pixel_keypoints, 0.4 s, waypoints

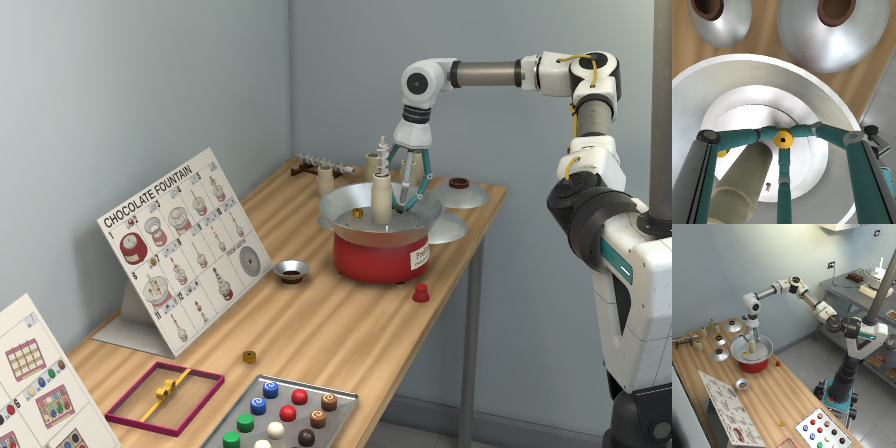R 144 -39 2372, -14 92 38, 82 32 -48, 18, tips 0 -15 199, 13 7 198, -13 8 198. Base. Camera 1078, 0 -91 -42

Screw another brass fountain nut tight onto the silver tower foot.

R573399499559470500566477501t500509497i489492496m510492495 B500500500
